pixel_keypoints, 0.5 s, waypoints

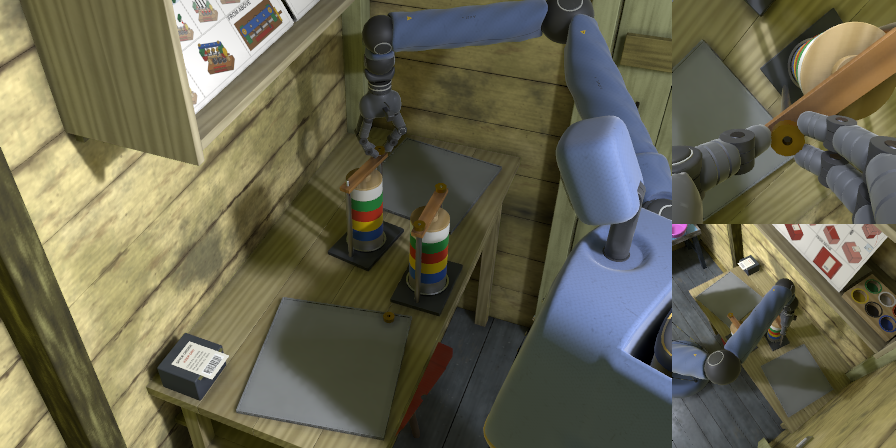R 121 -210 1993, 5 76 65, -97 20 -15, 19, tips 0 -22 176, 15 20 178, -15 20 178. Base. Camera 1432, -5 -76 -65

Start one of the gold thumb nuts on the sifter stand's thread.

R543328499547386495539382504t500507497i500495498m500494497 B500500500
